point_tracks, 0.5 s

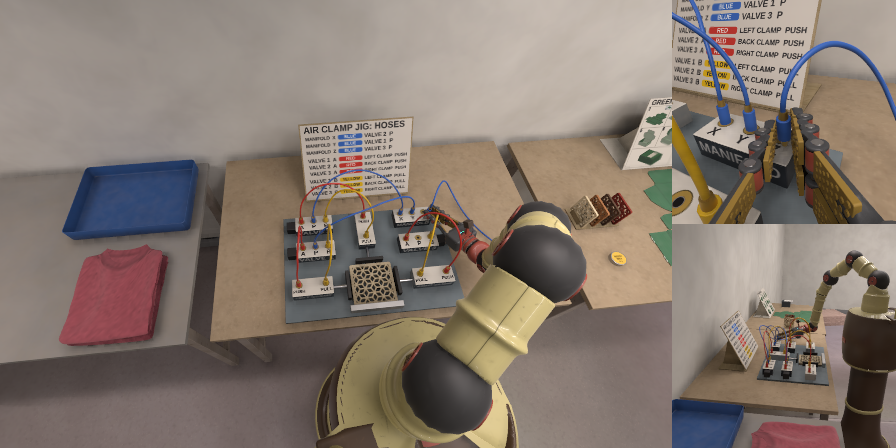R 357 -42 1222, -51 -59 63, 85 -45 27, 15. Base. Camera 1111, 0 -51 -86
0: (453.4, 231.0, 1.147)
1: (426.3, 213.7, 1.218)
2: (433.5, 209.7, 1.227)
base: (0.000, 0.000, 0.000)

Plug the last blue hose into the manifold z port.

0: (453.6, 230.7, 1.146)
1: (428.1, 212.7, 1.219)
2: (432.2, 210.3, 1.224)
